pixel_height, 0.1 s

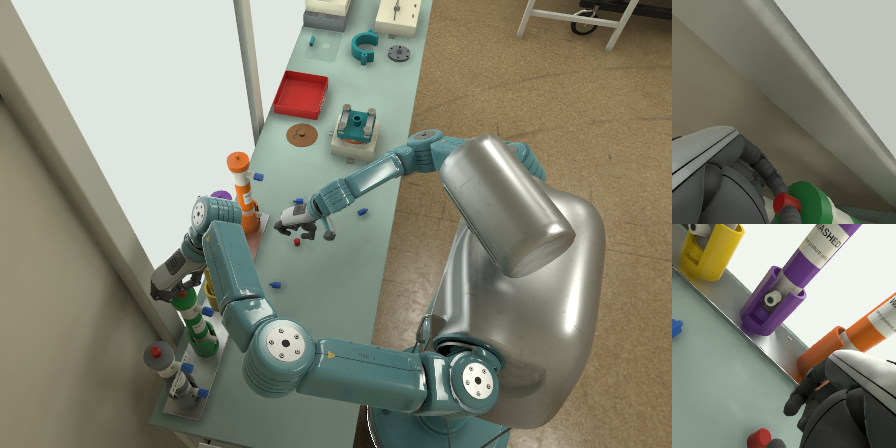R -74 1221 767, 1 100 0, -98 1 21, 15, tips 17 26 106, 17 68 108, 7 44 74. L -280 963 467, 1 100 -5, 84 2 55, 4, tips 18 -33 106, 18 -59 109, 6 -45 63. Base. Camera 1254, 2 83 55, 100 -3 0

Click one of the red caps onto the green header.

R295235034500500500501t500501500i500500500m500500500 L181295284500500500496t503476484i506525481m500500500
